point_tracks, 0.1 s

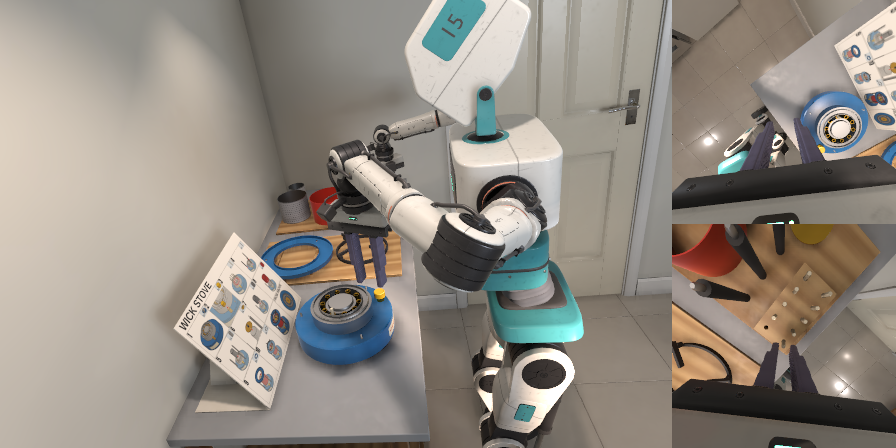R 214 -100 1728, 18 87 45, 89 -34 30, 20. L 72 110 910, 18 87 46, -83 -11 54, 37. Base. Camera 829, -18 -87 -45
0: (385.7, 169.0, 1.674)
1: (385.3, 199.1, 1.722)
2: (394.0, 195.8, 1.735)
10: (361.0, 225.9, 0.855)
11: (358.3, 274.1, 0.925)
12: (382.5, 279.0, 0.894)
base: (0.000, 0.000, 0.000)

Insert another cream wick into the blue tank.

0: (385.9, 170.5, 1.676)
1: (385.4, 200.6, 1.724)
2: (394.1, 197.3, 1.736)
10: (360.9, 225.8, 0.855)
11: (358.2, 274.0, 0.925)
12: (382.3, 278.8, 0.894)
